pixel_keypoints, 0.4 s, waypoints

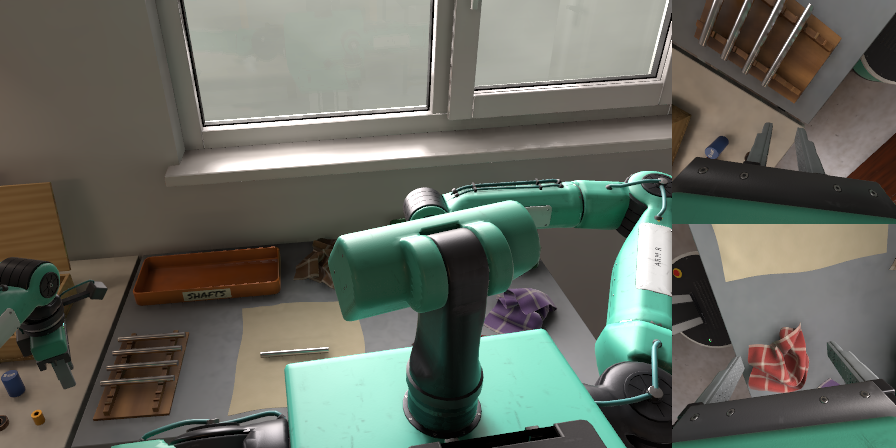R 162 161 1051, 5 85 52, -8 -51 85, 110. L -469 260 972, 2 82 57, 45 50 -74, 30. Base. Camera 829, -4 -85 -52

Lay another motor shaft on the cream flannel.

R587547500 L241649545262737538264707540
